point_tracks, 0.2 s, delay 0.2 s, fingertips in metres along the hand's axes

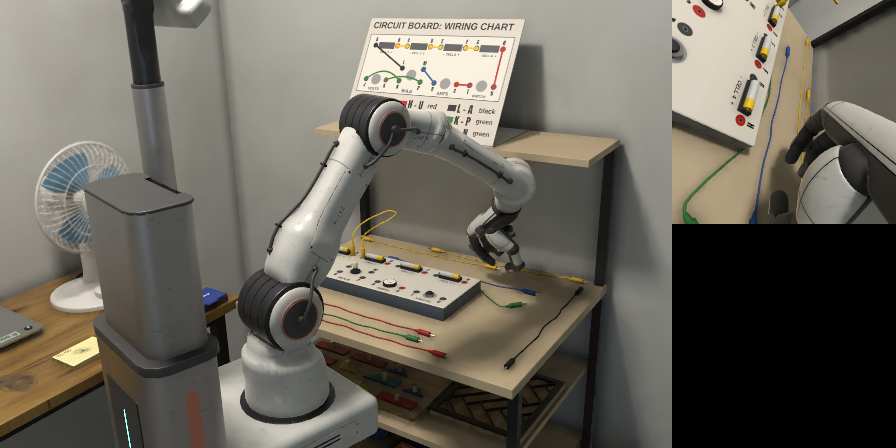R 400 105 1755, 43 80 42, -50 -18 85, 24, tips 24 35 154, 24 99 156, 9 62 105, -14 57 94, -30 55 84. Camera 1519, -5 -94 -34
0: (484.7, 226.9, 1.705)
1: (508.1, 269.1, 1.737)
2: (495.4, 264.8, 1.774)
3 thumb: (0.024, 0.035, 0.154)
4 index: (0.024, 0.099, 0.156)
5 middle: (0.009, 0.062, 0.105)
6 ring: (-0.014, 0.057, 0.094)
7 little: (-0.030, 0.055, 0.084)

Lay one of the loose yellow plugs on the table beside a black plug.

0: (455.5, 219.3, 1.780)
1: (486.0, 257.2, 1.796)
2: (477.7, 253.6, 1.837)
3 thumb: (0.023, 0.035, 0.155)
4 index: (0.023, 0.099, 0.156)
7 little: (-0.031, 0.056, 0.084)
